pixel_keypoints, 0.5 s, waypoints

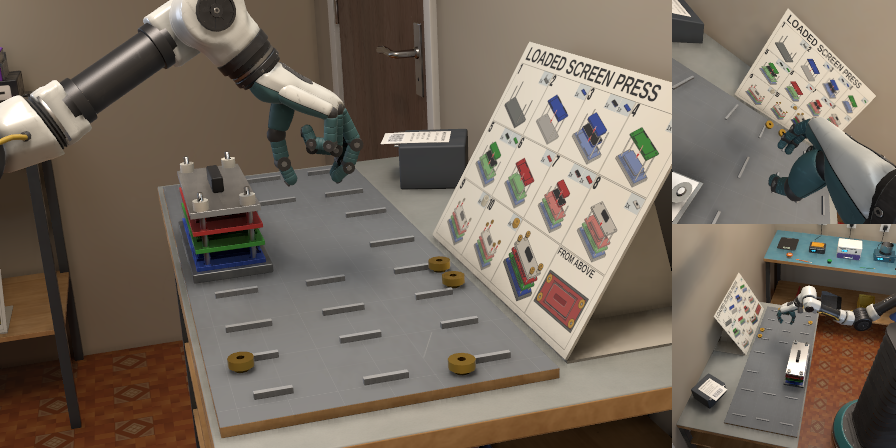R -27 -62 1147, 7 95 32, 99 -11 13, 39, tips 15 20 124, 24 74 125, 6 74 125, -10 40 66, -21 39 59. Base. Camera 1327, -7 -95 -32

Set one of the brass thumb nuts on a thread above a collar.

R471272499452426499504417500t500500500i500500500m500500500r500500500l500500500 B570410447
